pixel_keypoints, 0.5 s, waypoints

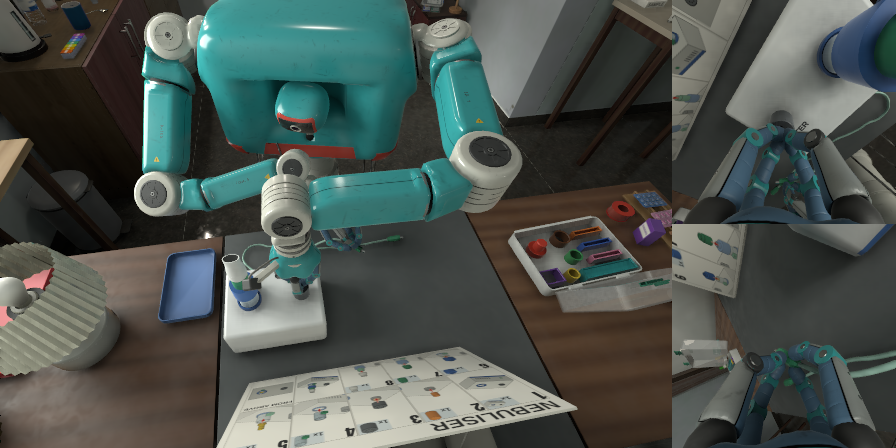R 40 42 759, 59 76 25, 6 -36 93, 8, tips 0 -6 123, 16 0 122, 0 16 122, -7 0 123. L -69 108 634, 0 62 79, -100 2 -1, 0, tips 0 4 122, 6 0 122, 0 -5 122, -6 0 122. Base. Camera 696, 0 -61 -80

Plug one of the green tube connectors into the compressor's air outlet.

R468457521487532508490528497t500506496i494500497m500494497r508500495 L457539520459590518469590518t500469473i461500458m500540456r541500456 B500500500
